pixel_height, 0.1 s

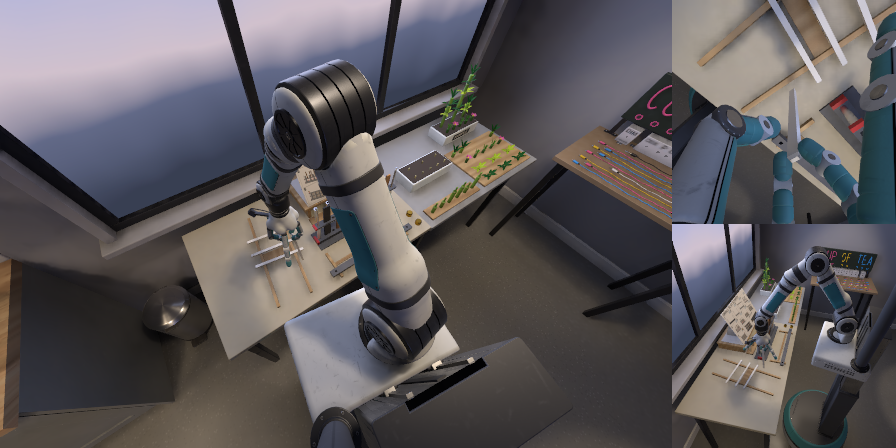R -168 759 452, 0 100 0, 89 0 45, 24, tips 0 -19 145, 104 -34 137, 13 16 146, -13 15 146, -105 -34 136. Base. Camera 1015, 0 83 55, 100 0 0

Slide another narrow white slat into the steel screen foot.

R290233261500494500479t500506497i499500500m496496498r504496498l505502504 B500500500
